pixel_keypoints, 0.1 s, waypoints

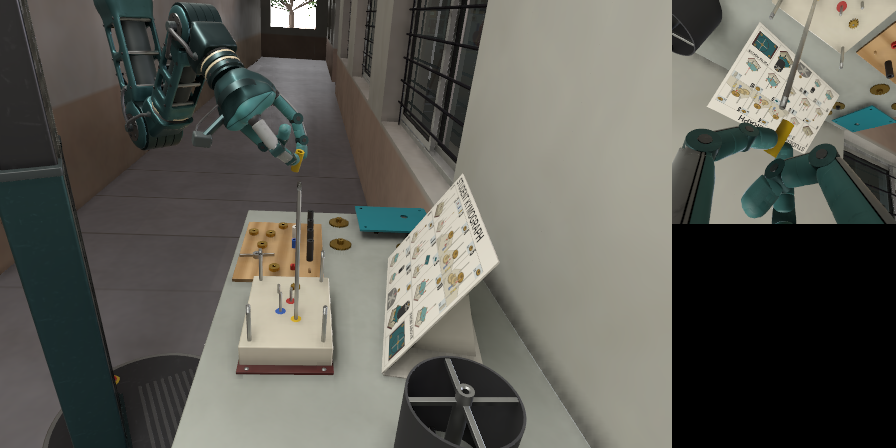R -68 -111 693, 58 65 48, -12 -52 85, 16, tips 0 -16 144, -18 -11 99, -9 5 153. Base. Camera 586, 6 -90 -44

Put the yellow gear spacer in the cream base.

R402320515459403507458398491t500510494i500500500m510494494 B500500500
